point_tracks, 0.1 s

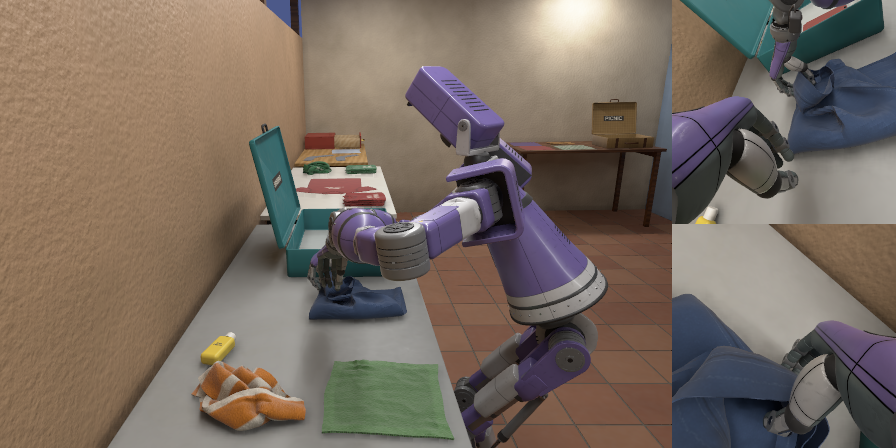R -30 197 1596, 19 94 27, -98 19 3, 45, tips 15 15 125, 21 75 125, 4 75 126, -13 76 122. L -1 163 1320, 2 96 28, 39 25 -89, 12, tips 15 -33 124, 21 -60 125, 4 -60 125, -13 -61 122. Base. Camera 683, -2 -96 -28
0: (318.6, 249.1, 1.563)
1: (335.7, 281.0, 1.595)
2: (316.3, 284.7, 1.597)
3: (0.015, 0.015, 0.125)
4: (0.021, 0.075, 0.125)
5: (0.004, 0.075, 0.126)
6: (-0.013, 0.076, 0.122)
10: (333.6, 241.1, 1.287)
11: (337.0, 285.0, 1.306)
12: (332.4, 280.8, 1.334)
13: (0.015, -0.033, 0.124)
14: (0.021, -0.060, 0.125)
15: (0.004, -0.060, 0.125)
16: (-0.013, -0.061, 0.122)
base: (0.000, 0.000, 0.000)

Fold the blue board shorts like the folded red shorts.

0: (317.9, 248.8, 1.563)
1: (333.9, 280.9, 1.595)
2: (316.7, 284.2, 1.596)
3: (0.015, 0.019, 0.125)
4: (0.021, 0.072, 0.125)
5: (0.004, 0.071, 0.126)
6: (-0.013, 0.072, 0.122)
10: (333.6, 241.1, 1.287)
11: (337.0, 285.0, 1.306)
12: (332.4, 280.8, 1.335)
14: (0.021, -0.061, 0.125)
15: (0.004, -0.061, 0.125)
16: (-0.013, -0.062, 0.122)
